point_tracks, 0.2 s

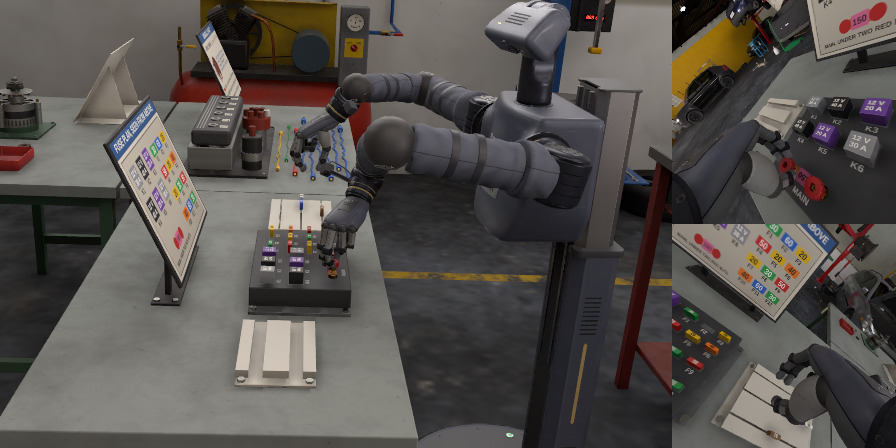R -62 -145 2019, -4 94 35, -100 -3 -5, 23, tips 14 28 124, 24 66 125, 6 65 125, -10 40 66, -22 39 60. L -8 75 1707, -11 96 24, 49 -15 86, 16, tips 15 -31 124, 24 -60 125, 6 -63 125, -10 -43 56, -22 -42 51. Base. Camera 1554, 5 -94 -35
0: (311.7, 117.5, 1.978)
1: (318.6, 165.2, 2.020)
2: (301.4, 164.6, 2.018)
3: (0.014, 0.028, 0.124)
4: (0.024, 0.066, 0.125)
5: (0.006, 0.065, 0.125)
6: (-0.010, 0.040, 0.066)
7: (-0.022, 0.039, 0.060)
10: (338.0, 203.1, 1.678)
11: (335.6, 256.9, 1.722)
12: (327.2, 260.2, 1.691)
13: (0.015, -0.031, 0.124)
14: (0.024, -0.060, 0.125)
15: (0.006, -0.063, 0.125)
16: (-0.010, -0.043, 0.056)
17: (-0.022, -0.042, 0.051)
base: (0.000, 0.000, 0.000)

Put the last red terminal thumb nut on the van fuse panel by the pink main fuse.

0: (311.7, 117.5, 1.978)
1: (318.6, 165.1, 2.020)
2: (301.5, 164.6, 2.018)
3: (0.015, 0.028, 0.124)
7: (-0.022, 0.039, 0.059)
10: (338.0, 203.5, 1.679)
11: (333.9, 257.9, 1.716)
12: (328.9, 259.8, 1.698)
13: (0.015, -0.047, 0.119)
14: (0.022, -0.053, 0.123)
15: (0.006, -0.054, 0.122)
17: (-0.022, -0.041, 0.051)
